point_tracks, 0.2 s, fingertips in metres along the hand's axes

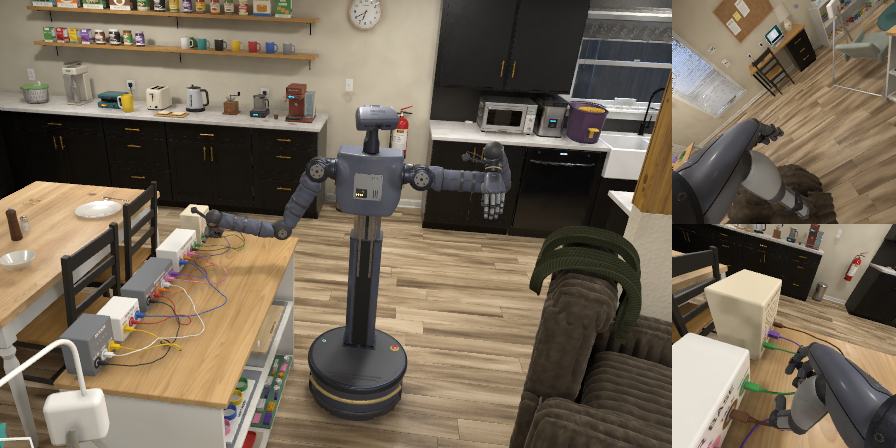R -619 76 2475, -43 78 45, 22 -40 89, 19, tips 17 23 107, 17 71 108, 7 43 74, -10 41 65, -21 39 60. L 553 -53 1905, -4 91 42, 12 -41 90, 96, tips 15 12 123, 21 -106 124, 4 -106 125, -13 -107 122, -28 -104 102. Base. Camera 1198, 4 -91 -42
0: (214.3, 219.2, 2.421)
1: (204.4, 240.6, 2.458)
2: (208.0, 237.1, 2.493)
3 thumb: (0.017, 0.023, 0.107)
4 index: (0.017, 0.071, 0.108)
5 middle: (0.007, 0.043, 0.074)
6 ring: (-0.010, 0.041, 0.065)
7 little: (-0.021, 0.039, 0.060)
10: (489.8, 177.9, 1.855)
11: (482.4, 202.7, 1.958)
12: (486.8, 214.8, 1.853)
13 thumb: (0.015, 0.012, 0.123)
14 index: (0.021, -0.106, 0.124)
15 middle: (0.004, -0.106, 0.125)
16 ring: (-0.013, -0.107, 0.122)
17 little: (-0.028, -0.104, 0.102)
base: (0.000, 0.000, 0.000)

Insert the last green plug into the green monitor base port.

0: (220.7, 214.0, 2.407)
1: (209.5, 236.7, 2.432)
2: (215.5, 230.8, 2.492)
3 thumb: (0.015, 0.001, 0.122)
4 index: (0.015, 0.097, 0.125)
6 ring: (-0.010, 0.040, 0.066)
7 little: (-0.020, 0.039, 0.059)
10: (489.9, 178.0, 1.855)
11: (482.5, 202.7, 1.958)
12: (486.9, 214.8, 1.853)
